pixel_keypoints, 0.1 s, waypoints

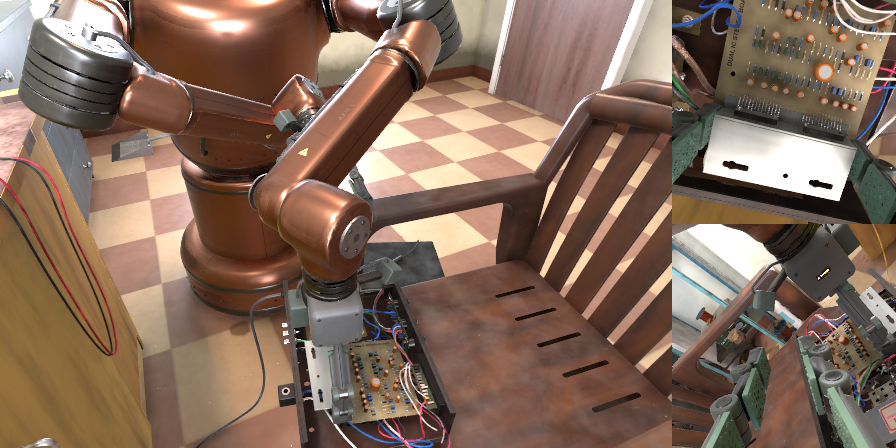R 27 -13 600, 35 79 -50, -85 50 20, 30. L -3 216 574, 2 81 58, 18 57 -80, 109. Camera 1006, -1 -81 -59

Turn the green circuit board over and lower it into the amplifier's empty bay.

R490400499531473500503498500 L481655518503789529489684508
